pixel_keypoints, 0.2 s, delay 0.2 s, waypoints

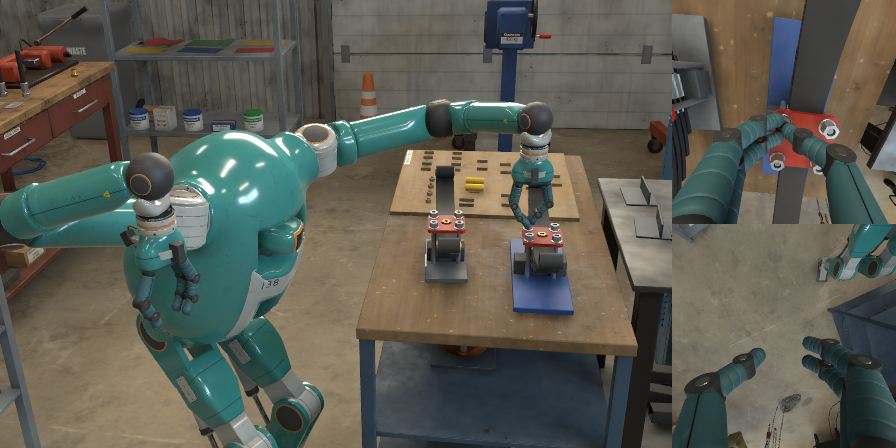R -269 142 1295, 3 91 41, 54 -37 76, 40, tips 0 -29 145, 12 28 146, -12 28 146. L 439 -13 1818, 4 91 41, 99 0 -10, 0, tips 0 6 144, 12 -8 147, -12 -8 147. Base. Camera 886, -4 -91 -41

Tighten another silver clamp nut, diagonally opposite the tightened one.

R324530500320643498348616501t500500500i500500501m500500500 L694421501696495501687494502t500490495i500510495m500510495 B500500500
